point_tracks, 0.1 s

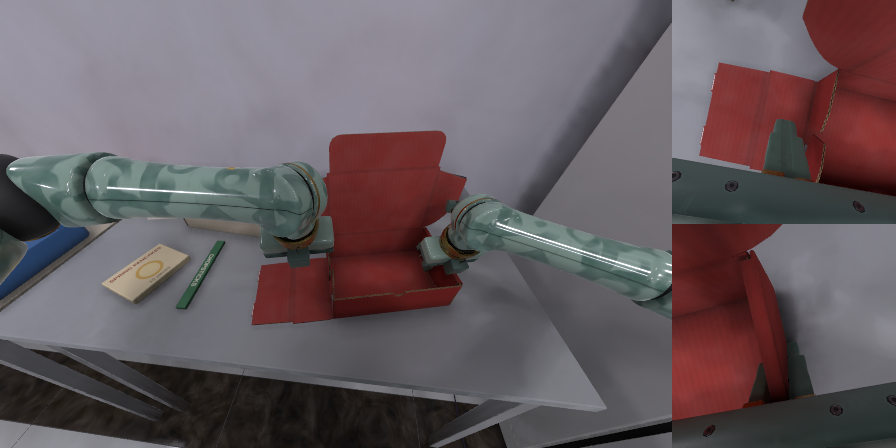R 228 100 539, -3 49 87, 99 -8 8, 9. L -65 66 447, -4 46 88, 99 -8 9, 0. Base. Head 0 40. Camera 443, 0 -76 -64
0: (454.3, 244.1, 0.435)
1: (423.8, 265.2, 0.538)
2: (435.3, 264.0, 0.540)
10: (295.6, 229.8, 0.341)
11: (307.5, 255.6, 0.448)
12: (297.4, 256.5, 0.446)
base: (0.000, 0.000, 0.000)
head: (-0.001, 0.701)

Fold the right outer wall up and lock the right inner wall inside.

0: (453.3, 247.2, 0.438)
1: (424.6, 266.1, 0.543)
2: (432.5, 265.4, 0.544)
10: (261.7, 214.9, 0.360)
11: (280.3, 255.1, 0.452)
12: (270.2, 255.8, 0.450)
